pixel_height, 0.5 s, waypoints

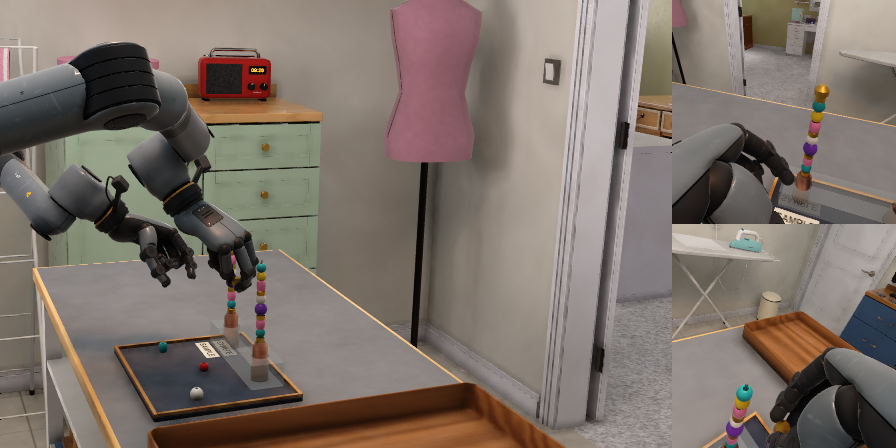R -140 449 1471, 19 95 24, 78 0 -63, 9, tips 17 34 123, 25 59 124, 6 61 124, -13 42 57. L -260 493 1617, 49 78 -39, -55 -7 -83, 24, tips 17 -19 124, 26 -74 125, 6 -44 75, -13 -40 67. Base. Camera 640, 1 23 97, 100 -4 0

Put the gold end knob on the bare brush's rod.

R256246239499482500491t501506499i500497500m500497499r500500500 L215310107490500494501t500500500i500500500m500500500r500500500 B500500500
